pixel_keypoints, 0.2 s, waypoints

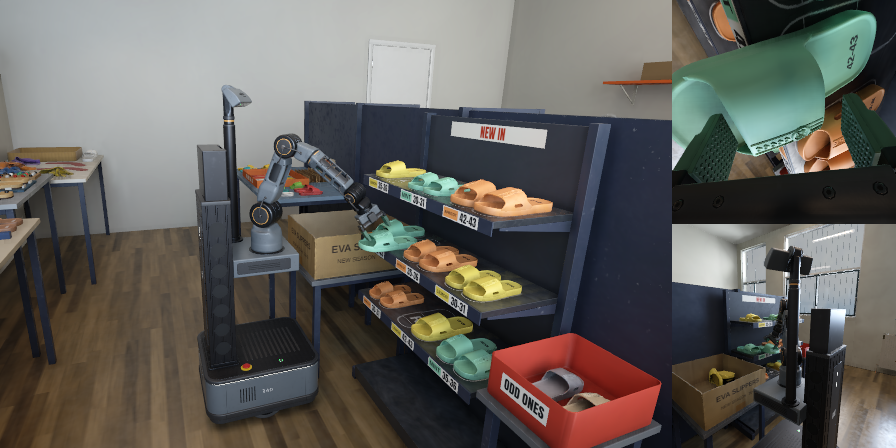R 174 27 1815, 52 79 31, 79 -59 17, 94. Base. Camera 1375, 3 -96 -27

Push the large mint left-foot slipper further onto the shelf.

R523477492531520500550491495 B500500500
